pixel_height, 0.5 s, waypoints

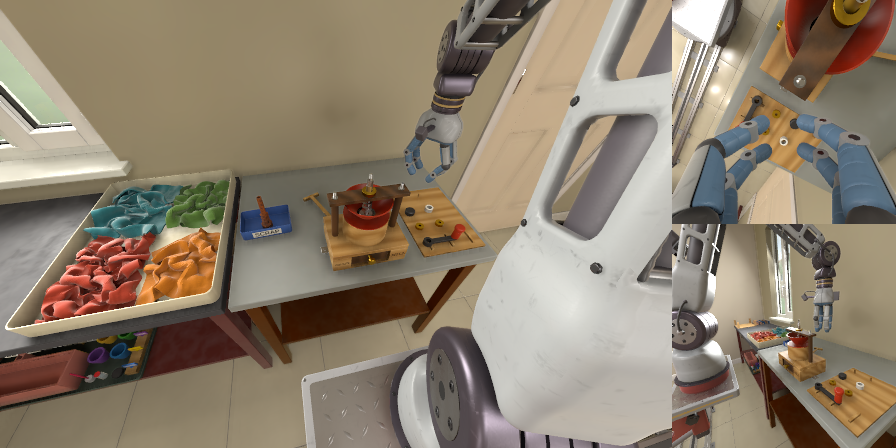R 227 336 500, 0 100 0, -71 0 70, 29, tips 19 -23 147, 18 22 147, -18 23 146, -18 -23 146. Camera 583, 0 73 68, 100 0 0

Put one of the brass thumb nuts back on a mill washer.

R427204114500431500499t500501499i500500500m500501500r500499500
